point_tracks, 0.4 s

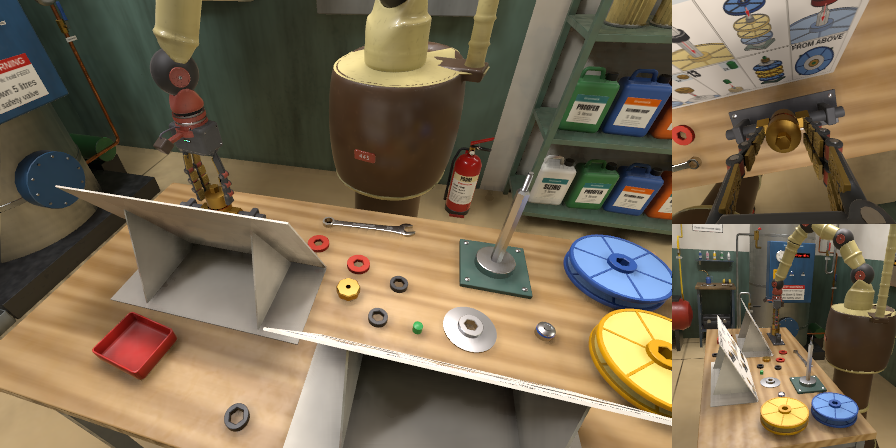R -288 -74 811, 4 75 66, -90 -26 34, 62. Camera 580, -3 -75 -66
0: (199.6, 147.0, 0.732)
1: (228.3, 196.0, 0.797)
2: (201.4, 188.2, 0.825)

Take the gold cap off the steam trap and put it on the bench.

0: (199.9, 146.8, 0.733)
1: (220.3, 193.5, 0.806)
2: (209.2, 190.3, 0.817)
